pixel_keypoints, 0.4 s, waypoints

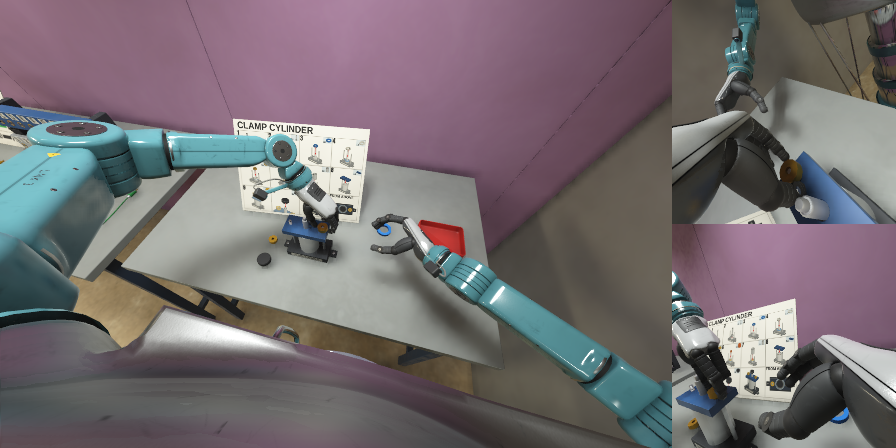R 104 30 569, -84 11 54, 15 -90 41, 46, tips 15 16 124, 21 77 125, 4 77 125. L -36 7 601, 0 58 81, -91 -35 25, 19, tips 16 -24 124, 15 -72 125, 6 -44 74. Base. Head 14 54. Camera 635, 0 -58 -81

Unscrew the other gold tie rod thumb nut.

R589510501538532503540501498t500500500i500500500m500500501 L483457499484493513487513485t499502500i500500500m500500500 B500500500
